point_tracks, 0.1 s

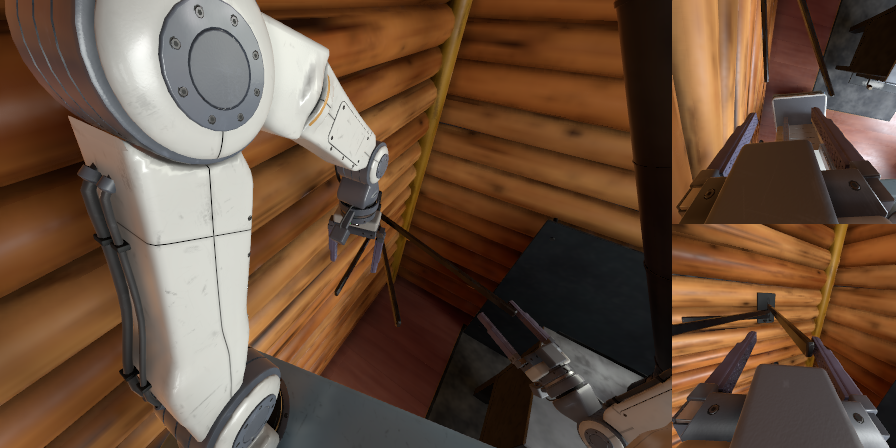R 387 211 614, -35 -63 69, 94 -23 26, 80. L 38 80 562, -1 74 67, 94 24 -24, 80. Camera 1596, 1 -74 -67
0: (543.0, 362.0, 0.531)
1: (480.8, 318.3, 0.601)
2: (513.2, 304.8, 0.627)
10: (356.1, 218.6, 0.481)
11: (375.0, 266.2, 0.550)
12: (331.1, 253.8, 0.575)

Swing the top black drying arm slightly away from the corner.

0: (529.0, 377.3, 0.510)
1: (465.4, 331.2, 0.577)
2: (498.8, 315.6, 0.606)
10: (356.2, 218.6, 0.481)
11: (375.0, 266.2, 0.550)
12: (331.1, 253.7, 0.575)
